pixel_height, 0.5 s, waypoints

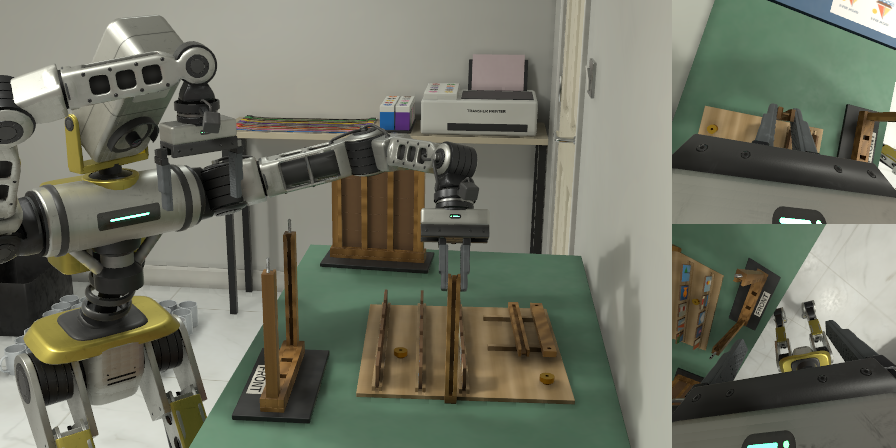R -216 391 1400, 0 100 0, -81 0 -58, 110. L 185 544 1399, -5 85 -53, -100 0 9, 20. Base. Camera 762, 0 30 95, 100 1 0

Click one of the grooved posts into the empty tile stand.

R201195371 L453284215543500495499 B500500500
